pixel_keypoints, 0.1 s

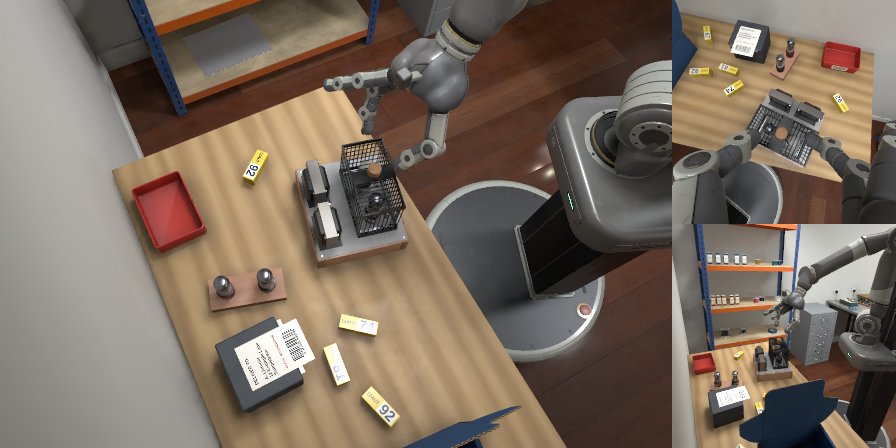R 81 -134 809, -45 61 65, -61 -74 27, 59, tips 0 -44 176, 30 125 157, 0 39 178, -30 125 157. Base. Camera 943, 4 -38 -92

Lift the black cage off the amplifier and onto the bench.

R584304518558412518531367515t500504500i500500500m500495500r500500500 B500500500
